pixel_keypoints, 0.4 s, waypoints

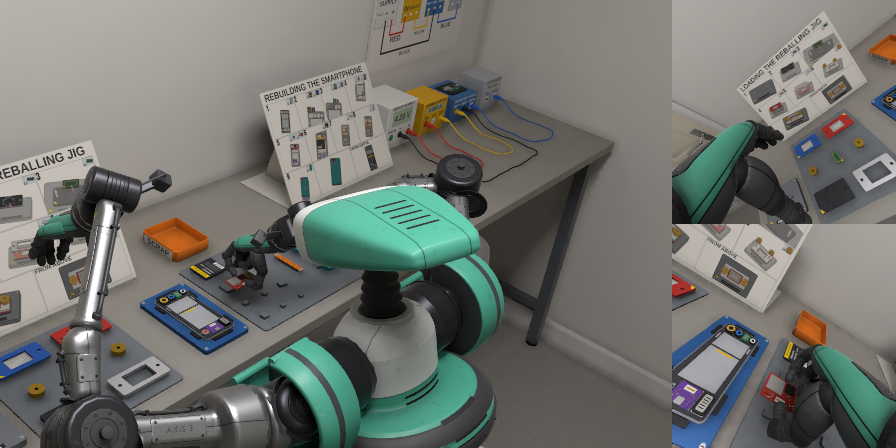R -196 120 1751, -26 87 42, -74 -45 49, 17, tips 17 24 107, 17 68 108, 7 44 64, -10 41 58, -22 41 52. L -397 73 1320, -12 86 50, 75 41 -51, 96, tips 15 12 123, 21 -106 124, 4 -106 125, -13 -107 122, -28 -104 102. Base. Camera 1055, 12 -86 -50

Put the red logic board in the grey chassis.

R371521477363599483355591478t500503499i501495499m500500500r500500501l500500500 L242468500267593500223545500 B500500500
